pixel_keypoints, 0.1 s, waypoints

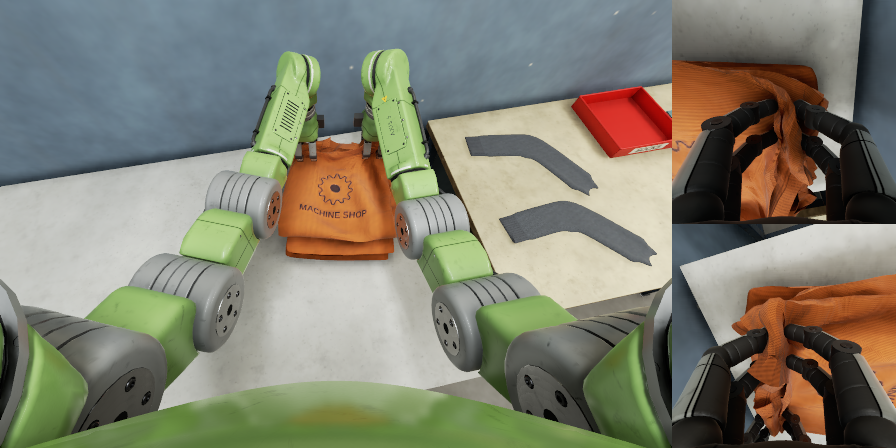R 94 -199 825, 0 34 94, 1 94 -34, 3, tips 19 -11 145, 18 8 144, -18 8 145, -18 -9 145. L -78 -201 856, -1 39 92, -1 -92 39, 13, tips 18 15 146, 18 -14 146, -18 -13 146, -18 14 146. Base. Head 0 63. Camera 774, 0 -45 -89

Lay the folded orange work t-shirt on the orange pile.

R540343500534384498534391501t500513494i500482491m500481490r500519491 L467344495471383494471395498t500500500i500500500m500501500r500500500 B499500500
